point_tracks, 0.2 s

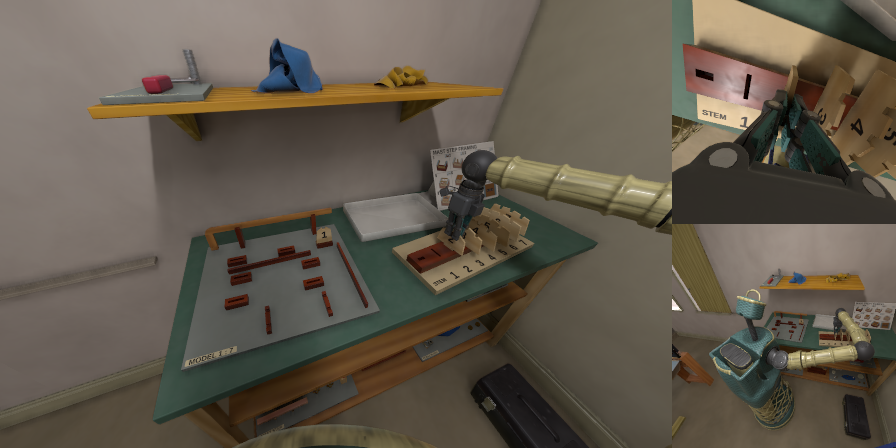R 400 27 758, 0 81 58, 90 -26 36, 6. Base. Head 1 36. Camera 1484, 0 -81 -58
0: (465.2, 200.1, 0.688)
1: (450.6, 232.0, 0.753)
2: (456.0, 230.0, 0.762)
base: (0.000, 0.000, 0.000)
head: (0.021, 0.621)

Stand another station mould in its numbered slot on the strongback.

0: (464.4, 202.0, 0.692)
1: (450.5, 233.4, 0.759)
2: (454.6, 231.8, 0.766)
head: (0.020, 0.621)
